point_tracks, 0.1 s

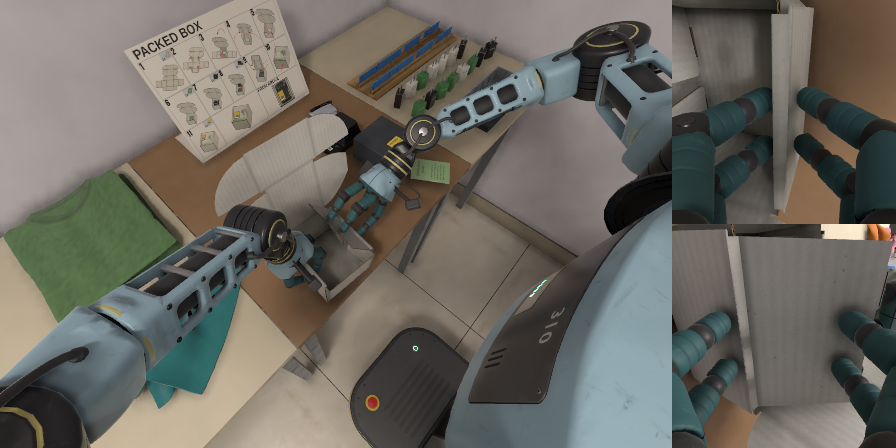R 25 -3 624, -62 75 21, -44 -11 -89, 68, tips 19 -42 131, 19 43 131, -19 42 131, -19 -42 131. L -63 85 622, 22 34 91, -72 69 -9, 12, tips 19 16 131, 19 -13 130, -19 -13 130, -19 15 132. Base. Camera 654, -2 -51 -86
0: (385.2, 175.9, 0.598)
1: (354.9, 224.1, 0.663)
2: (337.8, 219.2, 0.584)
3: (0.019, -0.042, 0.131)
4: (0.019, 0.043, 0.131)
5: (-0.019, 0.042, 0.131)
6: (-0.019, -0.042, 0.131)
10: (282.5, 248.8, 0.512)
11: (298.8, 269.8, 0.620)
12: (310.2, 258.9, 0.623)
13: (0.019, 0.016, 0.131)
14: (0.019, -0.013, 0.130)
15: (-0.019, -0.013, 0.130)
16: (-0.019, 0.015, 0.132)
base: (0.000, 0.000, 0.000)

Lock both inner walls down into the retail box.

0: (381.1, 175.8, 0.587)
1: (354.8, 223.6, 0.662)
2: (334.7, 222.6, 0.585)
3: (0.019, -0.041, 0.131)
5: (-0.019, 0.043, 0.131)
6: (-0.019, -0.043, 0.131)
10: (271.2, 258.4, 0.507)
11: (298.1, 269.9, 0.618)
12: (308.9, 258.0, 0.615)
14: (0.019, -0.015, 0.131)
15: (-0.019, -0.014, 0.131)
16: (-0.019, 0.017, 0.132)
